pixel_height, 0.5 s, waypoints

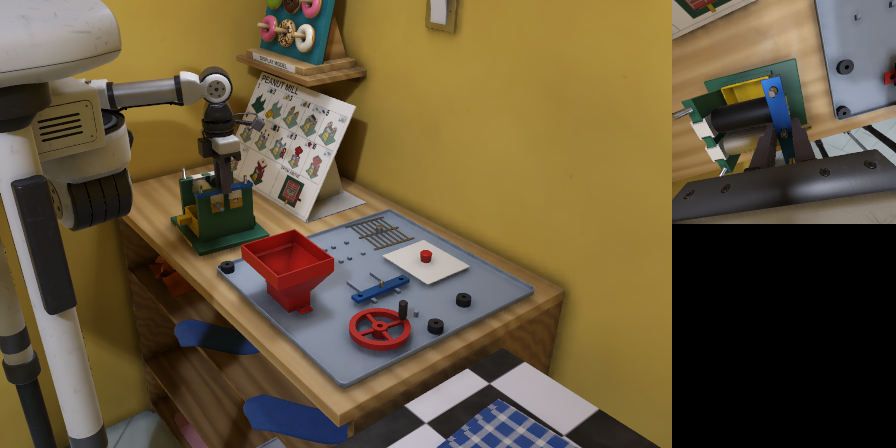R -244 557 1271, 0 100 -1, 52 -1 -86, 21. Base. Camera 693, 0 46 89, 100 -1 0

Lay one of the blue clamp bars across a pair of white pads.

R223185136500500500512 B500500500
